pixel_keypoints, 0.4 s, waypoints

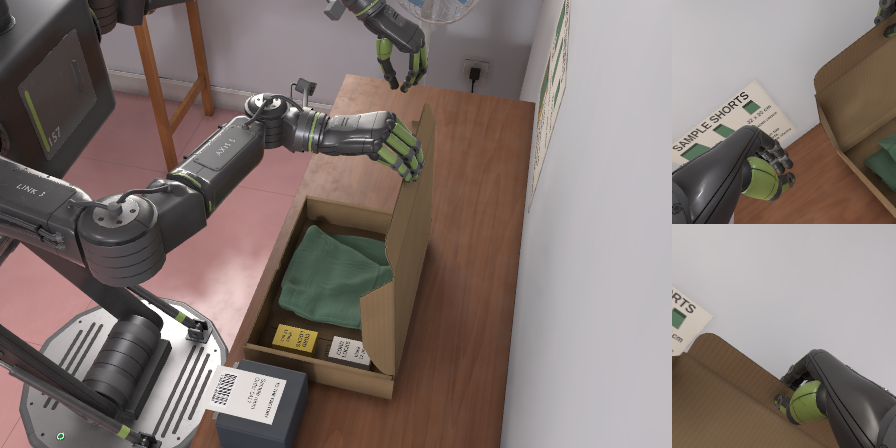R 111 -87 1040, 72 59 38, 66 -39 -64, 0, tips 15 40 123, 20 54 125, 4 53 125, -12 54 123, -29 59 110. L 116 -254 1267, 5 75 66, -94 -18 28, 4, tips 15 -37 124, 21 -56 125, 4 -57 125, -12 -57 122, -28 -59 109. Base. Camera 1041, 0 -68 -73

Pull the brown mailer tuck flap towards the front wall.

R504361530565430514572420513t504525488i500486494m501493497r501494497l502494499 L564196500555288501571291500t500500499i501500500m500499500r500500500l500500500 B500500500
